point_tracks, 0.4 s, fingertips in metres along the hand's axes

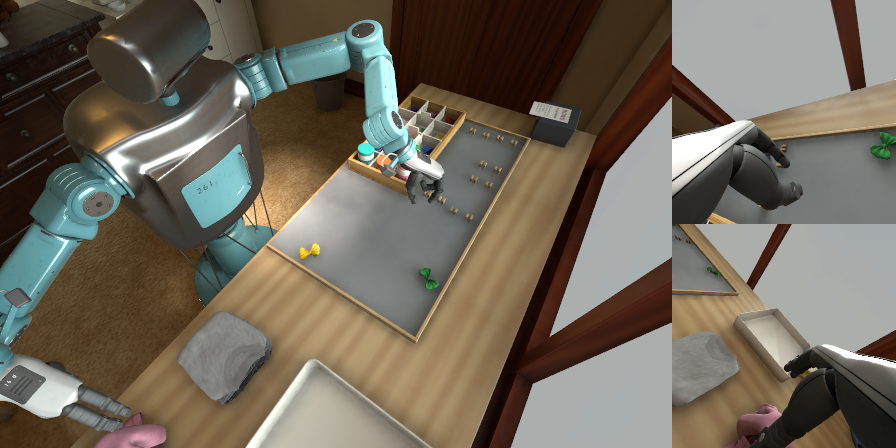R -382 275 514, 7 59 81, 90 32 -31, 96, tips 15 -12 123, 21 106 124, 4 106 125. L 218 -63 812, 7 70 71, -100 6 3, 13, tips 15 -27 124, 15 -67 125, 7 -43 74. Base. Camera 763, -7 -59 -81
0: (32.0, 381.6, 0.417)
1: (70.6, 379.2, 0.532)
2: (119.5, 414.7, 0.496)
3 thumb: (0.015, -0.012, 0.123)
4 index: (0.021, 0.106, 0.124)
5 middle: (0.004, 0.106, 0.125)
10: (428.7, 157.4, 0.727)
11: (415.4, 198.4, 0.813)
12: (428.8, 197.6, 0.812)
13 thumb: (0.015, -0.027, 0.124)
14 index: (0.015, -0.067, 0.125)
15 middle: (0.007, -0.043, 0.074)
base: (0.000, 0.000, 0.000)

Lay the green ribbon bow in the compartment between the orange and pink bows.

0: (31.9, 381.8, 0.418)
1: (70.6, 379.3, 0.532)
2: (119.5, 414.7, 0.496)
10: (433.0, 196.1, 0.676)
11: (421.0, 237.7, 0.757)
12: (434.7, 234.9, 0.758)
13 thumb: (0.015, -0.026, 0.124)
15 middle: (0.006, -0.043, 0.073)
